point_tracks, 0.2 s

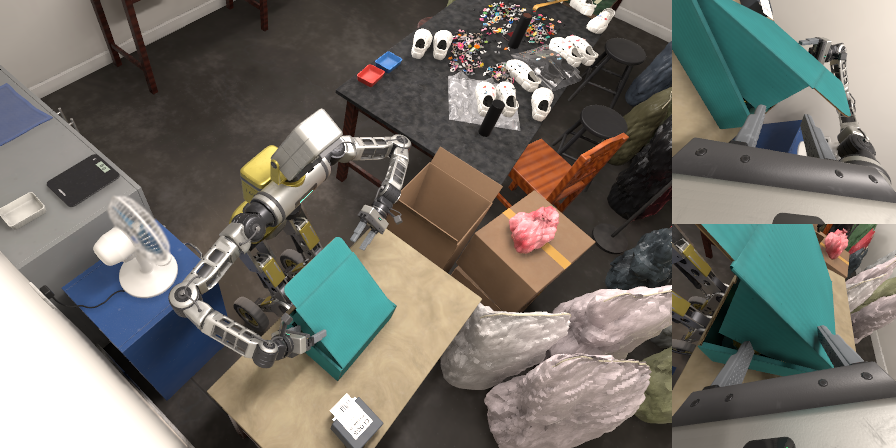R -82 340 1450, 54 -10 83, 84 2 -54, 90. L 79 64 1594, -54 82 -18, -56 -51 -66, 50. Base. Camera 1576, 9 -55 -83
0: (284.8, 342.7, 1.350)
1: (295.1, 328.1, 1.480)
2: (323.3, 333.1, 1.420)
10: (376.0, 213.2, 1.615)
11: (352.4, 236.5, 1.571)
12: (363.1, 246.3, 1.617)
base: (0.000, 0.000, 0.000)

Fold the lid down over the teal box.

0: (284.9, 342.7, 1.351)
1: (295.2, 328.1, 1.480)
2: (323.3, 333.2, 1.421)
10: (377.2, 211.2, 1.611)
11: (355.7, 232.6, 1.548)
12: (359.1, 241.8, 1.606)
